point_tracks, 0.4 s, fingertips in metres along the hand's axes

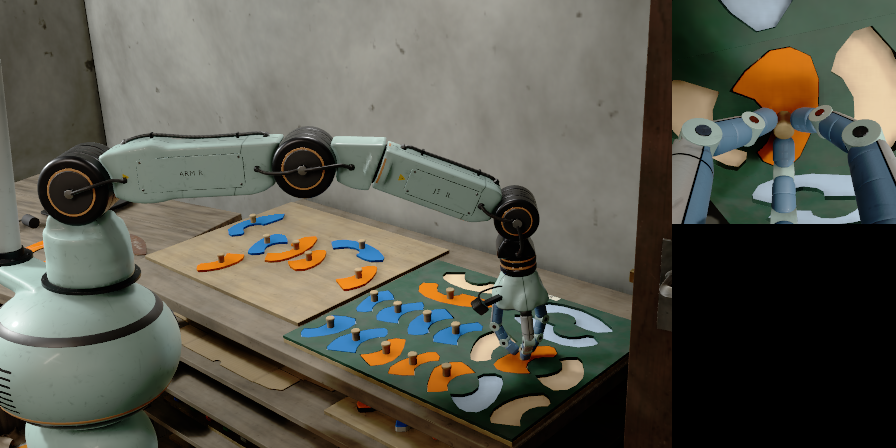R 322 213 1572, 13 92 37, -5 -37 93, 14, tips 0 -15 146, 13 7 146, -14 8 146. Base. Camera 817, -6 -93 -36
0: (518.5, 284.3, 1.528)
1: (524.5, 351.8, 1.556)
2: (519.7, 341.9, 1.588)
3 thumb: (0.000, -0.015, 0.146)
4 index: (0.013, 0.007, 0.146)
5 middle: (-0.014, 0.008, 0.146)
base: (0.000, 0.000, 0.000)

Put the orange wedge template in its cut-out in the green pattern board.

0: (518.8, 279.0, 1.524)
1: (525.6, 348.2, 1.548)
2: (519.4, 335.6, 1.590)
3 thumb: (0.000, -0.020, 0.146)
4 index: (0.018, 0.010, 0.146)
5 middle: (-0.019, 0.010, 0.146)
